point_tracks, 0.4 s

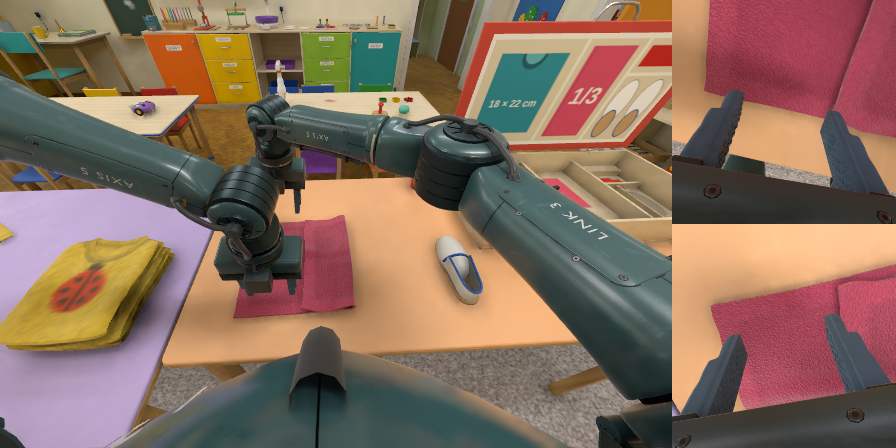R -126 -39 564, -7 67 74, 100 0 10, 60. L -111 109 418, -7 63 77, 100 0 9, 60. Base. Head -3 45. Camera 445, 0 -71 -71
0: (275.2, 162.1, 0.475)
1: (263.2, 206.0, 0.560)
2: (298.2, 206.3, 0.568)
10: (258.5, 247.6, 0.325)
11: (293.7, 285.6, 0.422)
12: (246.5, 286.7, 0.414)
base: (0.000, 0.000, 0.000)
head: (-0.051, 0.787)

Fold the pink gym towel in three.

0: (269.4, 164.8, 0.474)
1: (260.8, 207.6, 0.562)
2: (292.3, 207.6, 0.569)
10: (249.6, 250.0, 0.326)
11: (285.8, 286.8, 0.422)
12: (242.3, 288.2, 0.416)
head: (-0.049, 0.787)
